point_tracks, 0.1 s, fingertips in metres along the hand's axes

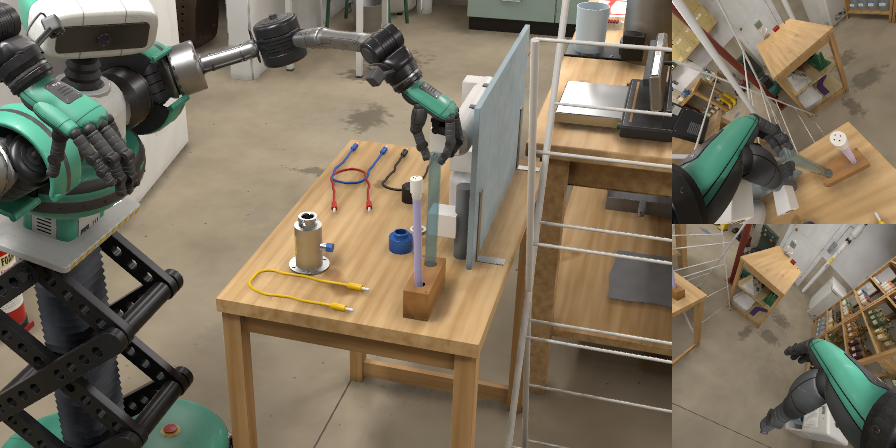R -321 -65 1271, 2 89 46, 94 14 -30, 96, tips 15 -12 123, 21 106 124, 4 106 125, -13 107 122, -28 104 102. L 181 -127 1770, 3 89 46, -94 -13 31, 14, tips 15 -33 123, 24 -62 126, 5 -61 124, -10 -40 62, -21 -39 56. Base. Camera 1760, -2 -89 -46
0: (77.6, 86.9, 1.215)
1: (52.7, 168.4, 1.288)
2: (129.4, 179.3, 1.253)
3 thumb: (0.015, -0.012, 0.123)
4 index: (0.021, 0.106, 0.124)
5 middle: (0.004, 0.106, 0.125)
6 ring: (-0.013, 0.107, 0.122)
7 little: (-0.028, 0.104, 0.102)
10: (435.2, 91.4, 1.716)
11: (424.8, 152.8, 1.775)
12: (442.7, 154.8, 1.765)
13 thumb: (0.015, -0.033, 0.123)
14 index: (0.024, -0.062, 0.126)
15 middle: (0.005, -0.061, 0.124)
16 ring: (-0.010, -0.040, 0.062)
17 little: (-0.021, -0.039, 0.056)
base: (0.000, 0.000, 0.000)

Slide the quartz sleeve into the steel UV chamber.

0: (77.0, 86.9, 1.215)
1: (52.2, 168.4, 1.288)
2: (128.9, 179.2, 1.253)
10: (434.9, 66.7, 1.694)
11: (428.0, 130.1, 1.752)
12: (438.8, 131.2, 1.746)
13 thumb: (0.017, -0.055, 0.115)
14 index: (0.022, -0.047, 0.120)
15 middle: (0.006, -0.051, 0.120)
16 ring: (-0.010, -0.040, 0.059)
17 little: (-0.021, -0.039, 0.054)
